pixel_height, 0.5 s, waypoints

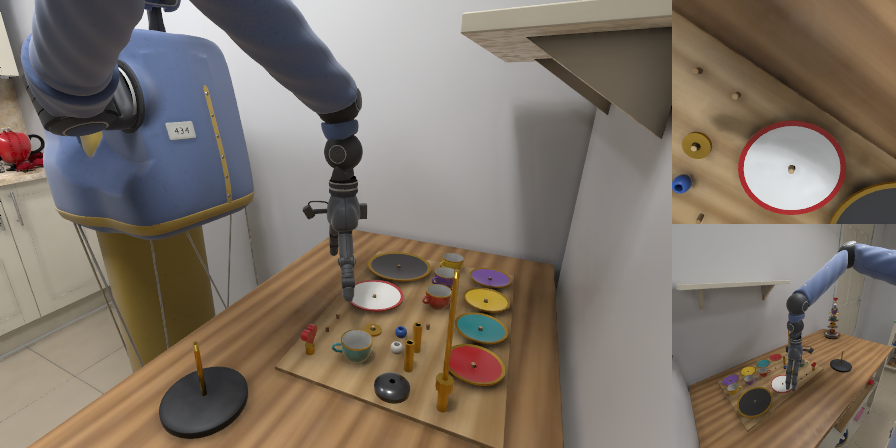R 12 378 728, -1 100 0, -7 0 100, 152, tips 0 -105 168, 15 104 170, -15 104 170. Base. Camera 475, 0 35 94, 100 1 0

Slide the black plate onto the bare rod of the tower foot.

R389254066500500499500t500500500i500500500m500500500 B500500500
